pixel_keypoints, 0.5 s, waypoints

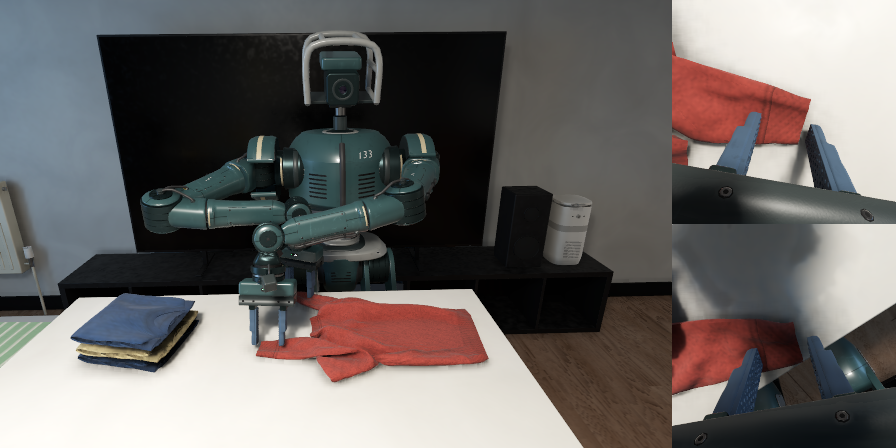R -89 167 1041, 0 94 33, -92 -12 36, 45. L -139 235 847, -1 100 6, -100 -1 5, 44. Base. Camera 1373, -1 -94 -33

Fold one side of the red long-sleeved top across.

R462534502 L432588501 B500500500
